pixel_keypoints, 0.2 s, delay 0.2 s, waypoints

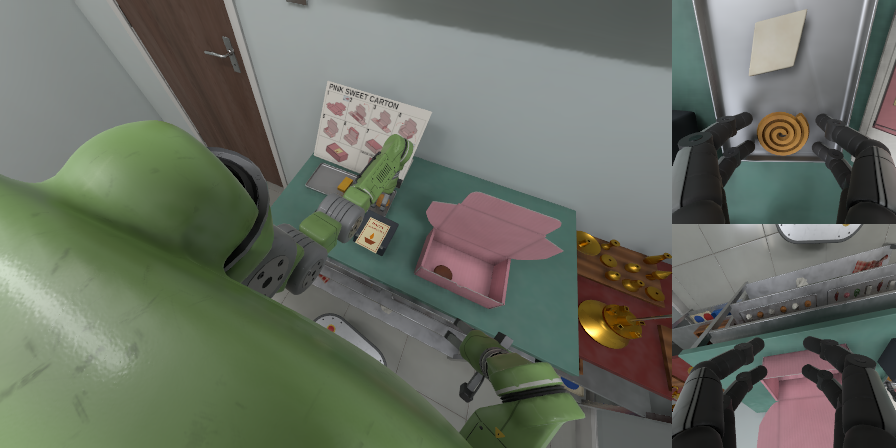R 321 280 538, 24 20 95, -77 -55 31, 43, tips 19 -29 147, 18 30 147, -18 29 147, -18 -29 147. L 186 -100 901, 0 49 87, 45 -78 44, 70, tips 19 43 147, 18 -43 147, -18 -43 147, -18 43 147. Base. Camera 1553, 0 -49 -87

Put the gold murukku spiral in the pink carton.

R652699500643685502620660498i500500500m500501500r500500500 L551433501548452498542473504t500492500i500508500m500508500r500492500 B500500500
